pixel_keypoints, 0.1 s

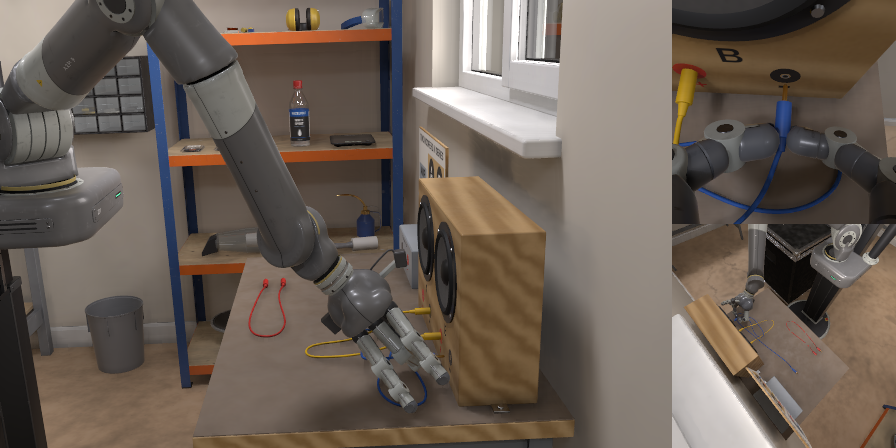R 129 207 1056, 70 68 21, 3 26 -96, 4, tips 0 -16 158, 30 125 155, 0 12 160, -30 127 155. Camera 537, -3 -96 -26

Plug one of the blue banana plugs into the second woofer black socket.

R532619502582691499585699503t500514491i500500500m500478485r500500500
